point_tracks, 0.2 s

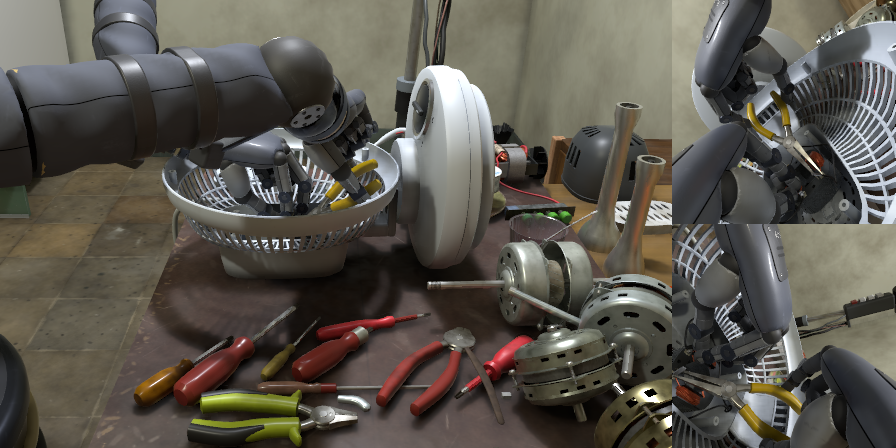R 22 -51 737, 47 63 62, -18 -62 77, 33, tips 14 13 124, 15 78 126, 6 45 63, -10 43 56, -22 41 51. L -62 -7 777, 37 80 47, -93 34 16, 0, tips 14 -40 123, 23 -48 125, 6 -57 125, -10 -41 60, -22 -40 54. Camera 396, 2 -89 -45
0: (301.2, 99.3, 0.663)
1: (358.9, 192.1, 0.717)
2: (349.3, 165.7, 0.758)
3: (0.014, 0.013, 0.124)
4: (0.015, 0.078, 0.126)
5: (0.006, 0.045, 0.063)
6: (-0.010, 0.043, 0.056)
7: (-0.022, 0.041, 0.051)
10: (239.0, 130.1, 0.721)
11: (275.7, 219.8, 0.779)
12: (290.9, 214.2, 0.776)
13: (0.014, -0.040, 0.123)
14: (0.023, -0.048, 0.125)
15: (0.006, -0.057, 0.125)
16: (-0.010, -0.041, 0.060)
17: (-0.022, -0.040, 0.054)

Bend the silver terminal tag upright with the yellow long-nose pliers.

0: (302.2, 101.0, 0.663)
1: (358.0, 189.7, 0.723)
2: (351.0, 170.6, 0.752)
3: (0.017, 0.037, 0.120)
4: (0.018, 0.052, 0.120)
6: (-0.011, 0.043, 0.055)
7: (-0.021, 0.041, 0.051)
10: (240.6, 140.9, 0.729)
11: (274.6, 229.5, 0.787)
12: (289.9, 224.3, 0.784)
13: (0.016, -0.041, 0.122)
14: (0.022, -0.046, 0.124)
15: (0.006, -0.051, 0.124)
17: (-0.021, -0.040, 0.054)
